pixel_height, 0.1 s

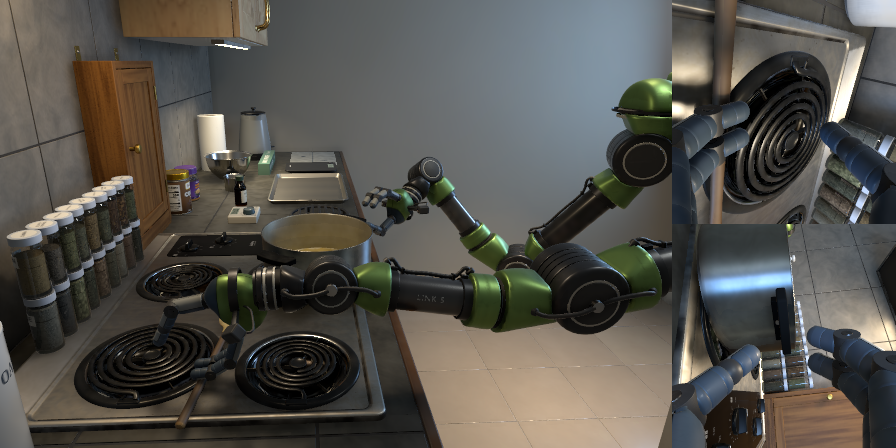R 83 343 1047, -68 -5 -73, 3 -100 4, 35, tips 0 -27 146, 12 26 147, -12 26 147. L -218 394 569, -72 69 -5, -69 -73 -5, 54, tips 0 37 146, 12 -34 146, -12 -34 146. Camera 441, 0 33 94, 100 0 0

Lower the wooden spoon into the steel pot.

R370214098500500500501t500500500i500500499m500500499 L182351047500500500502t500500500i500499500m500499500
